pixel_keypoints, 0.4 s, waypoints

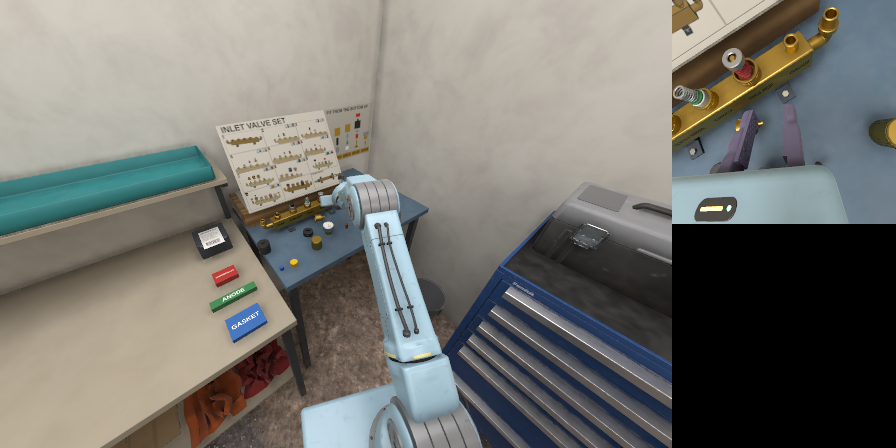R -1 -103 994, -19 -1 98, 97 -15 19, 31. Head -13 38. Camera 1459, 0 -78 -62

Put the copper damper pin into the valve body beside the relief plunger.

R522498460508494465519492464 E500499
